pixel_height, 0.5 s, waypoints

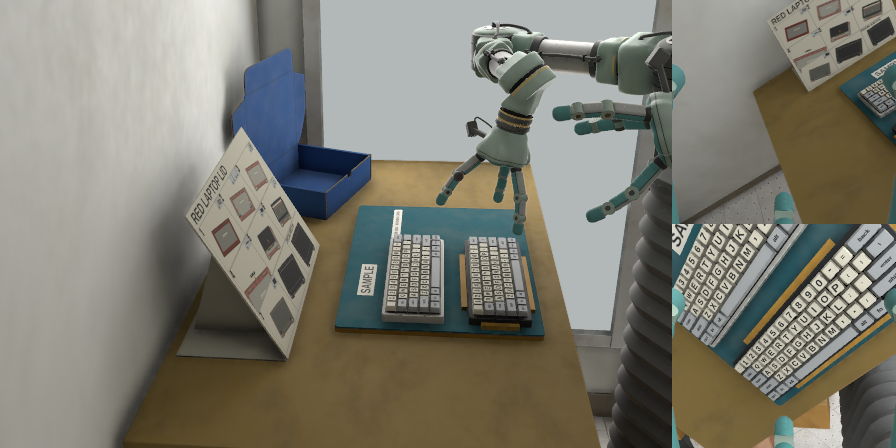R 255 643 1393, -24 97 -4, 97 25 5, 142, tips 0 -82 147, 72 41 146, -71 41 146. L 307 400 1031, -89 37 28, 28 -5 96, 142, tips 0 82 147, 71 -41 147, -71 -41 147. Camera 802, -1 43 90, 100 2 0

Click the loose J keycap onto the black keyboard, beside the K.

R477164239497500521499t500500500i499500500m500500500 L581151402500500500500
